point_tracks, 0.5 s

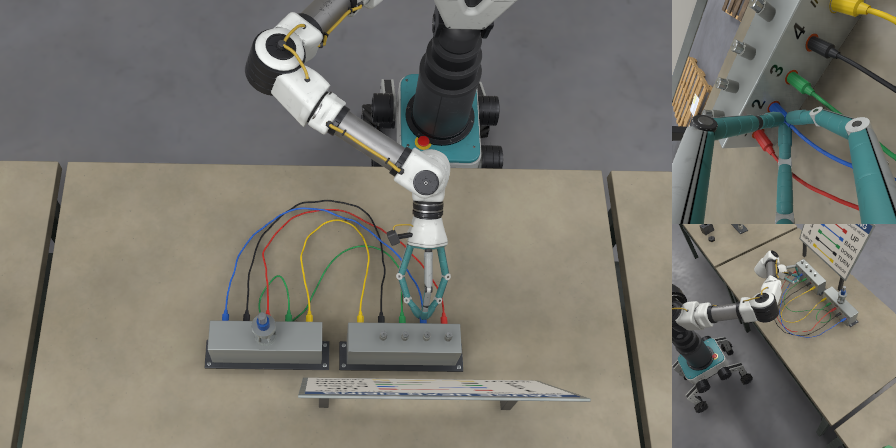R 176 180 1741, -1 97 26, -2 -26 97, 3, tips 0 -7 197, 7 5 199, -6 5 199. Base. Camera 1703, 2 -43 -90
0: (425.0, 255.4, 1.710)
1: (423.3, 314.6, 1.730)
2: (422.0, 310.6, 1.752)
3: (0.000, -0.007, 0.197)
4: (0.007, 0.005, 0.199)
5: (-0.006, 0.005, 0.199)
base: (0.000, 0.000, 0.000)

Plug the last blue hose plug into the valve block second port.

0: (425.2, 254.7, 1.711)
1: (424.6, 317.4, 1.714)
2: (421.2, 306.0, 1.774)
3: (0.000, -0.030, 0.200)
4: (0.025, 0.015, 0.200)
5: (-0.025, 0.014, 0.200)
